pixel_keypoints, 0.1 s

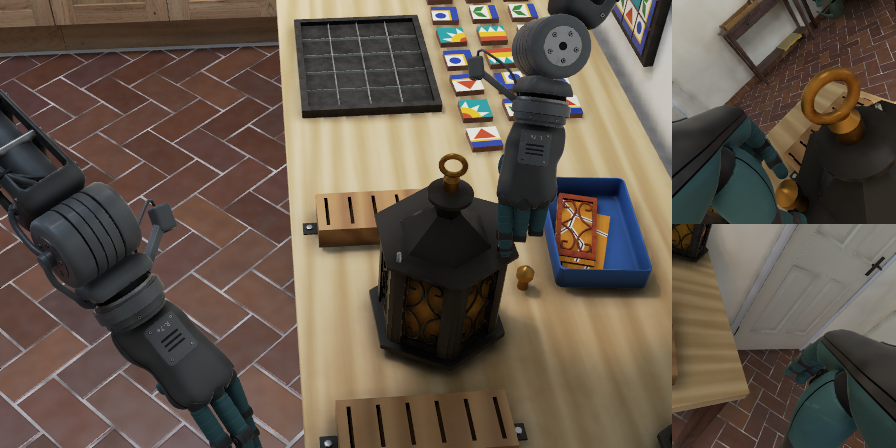R -128 188 885, 0 73 69, 77 43 -46, 96, tips 15 -12 123, 21 106 124, 4 106 125, -13 107 122. L 206 10 1083, -1 73 69, 21 -67 71, 22, tips 15 -21 124, 15 -72 125, 6 -44 74, -10 -40 66. Base. Camera 1752, 0 -72 -69

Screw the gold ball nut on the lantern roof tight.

R356667500 L698388504683486504681522504t500500500i500500500m500500500r500500500 B500500500
